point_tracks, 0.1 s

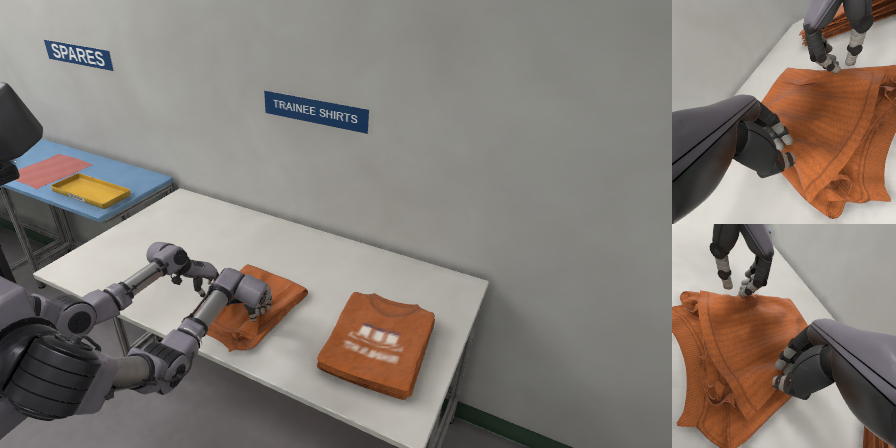R -254 280 1483, -3 82 58, -9 -58 81, 9, tips 15 35 125, 21 59 125, 5 59 125, -12 59 122, -31 60 109. L -409 229 1558, 3 83 55, -86 30 -41, 11, tips 15 -34 124, 22 -60 125, 5 -60 125, -12 -60 121, -31 -61 110. Base. Camera 1900, 2 -85 -53
0: (250.0, 284.9, 1.414)
1: (252.6, 317.1, 1.472)
2: (253.0, 310.4, 1.495)
3: (0.015, 0.035, 0.125)
4: (0.021, 0.059, 0.125)
5: (0.005, 0.059, 0.125)
6: (-0.012, 0.059, 0.122)
7: (-0.031, 0.060, 0.109)
10: (202.3, 264.5, 1.491)
11: (204.3, 295.2, 1.551)
12: (213.7, 291.8, 1.564)
13: (0.015, -0.034, 0.124)
14: (0.022, -0.060, 0.125)
15: (0.005, -0.060, 0.125)
16: (-0.012, -0.060, 0.121)
17: (-0.031, -0.061, 0.110)
base: (0.000, 0.000, 0.000)

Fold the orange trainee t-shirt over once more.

0: (250.5, 285.9, 1.430)
1: (252.8, 320.4, 1.478)
2: (253.8, 309.9, 1.516)
3: (0.015, 0.026, 0.125)
4: (0.022, 0.068, 0.125)
5: (0.005, 0.068, 0.125)
6: (-0.013, 0.068, 0.122)
7: (-0.033, 0.069, 0.109)
10: (206.1, 267.2, 1.503)
11: (204.6, 298.8, 1.558)
12: (218.5, 293.7, 1.578)
13: (0.015, -0.026, 0.124)
14: (0.023, -0.068, 0.125)
15: (0.005, -0.068, 0.125)
16: (-0.013, -0.068, 0.121)
17: (-0.032, -0.068, 0.110)
